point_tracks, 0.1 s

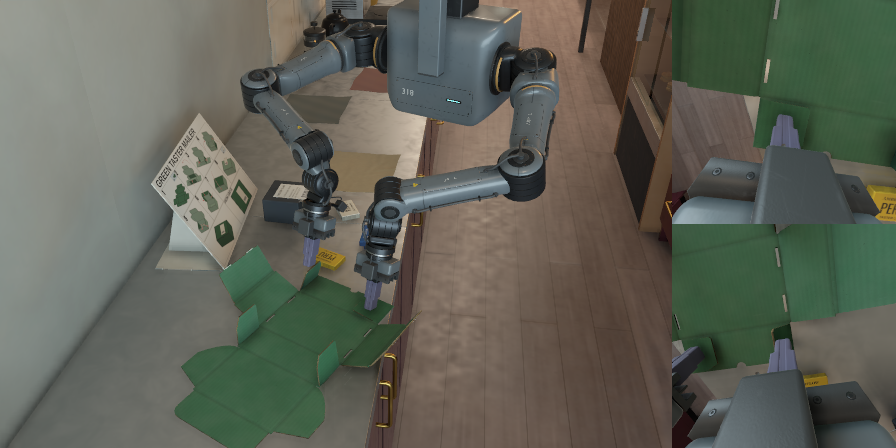R -66 90 1654, -13 94 31, -83 -28 48, 0. L 84 190 1596, -14 94 31, -82 -28 50, 0. Base. Camera 1063, -4 -83 -55
0: (314.5, 213.7, 1.616)
1: (311.8, 260.7, 1.649)
2: (305.3, 258.2, 1.658)
10: (377.7, 256.0, 1.558)
11: (366.4, 301.0, 1.601)
12: (373.5, 303.8, 1.591)
base: (0.000, 0.000, 0.000)

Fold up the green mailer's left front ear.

0: (312.7, 209.0, 1.609)
1: (319.9, 257.7, 1.639)
2: (297.8, 252.3, 1.659)
10: (377.4, 257.3, 1.561)
11: (366.0, 302.1, 1.604)
12: (373.1, 305.0, 1.594)
